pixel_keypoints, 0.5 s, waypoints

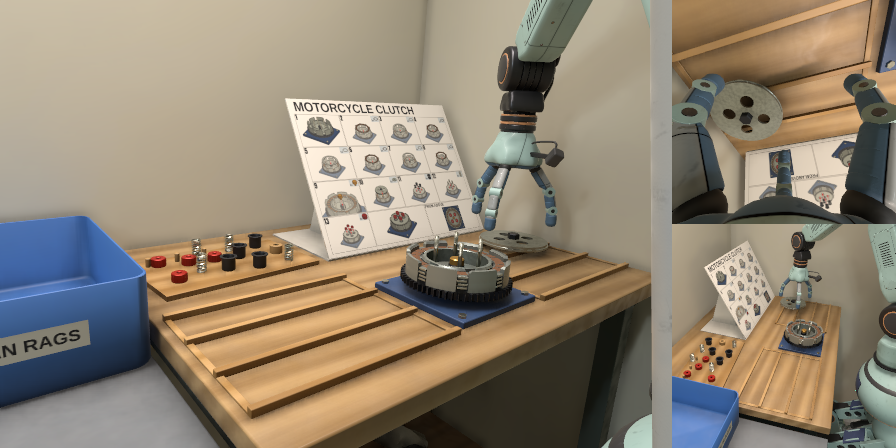R 304 -14 862, -5 97 24, -99 -8 10, 140, tips 0 -78 147, 68 39 146, -67 39 147. Base. Camera 258, 4 -97 -24

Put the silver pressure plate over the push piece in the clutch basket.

R686400576723500564634487584t500499500i500500500m499500500 B500500500
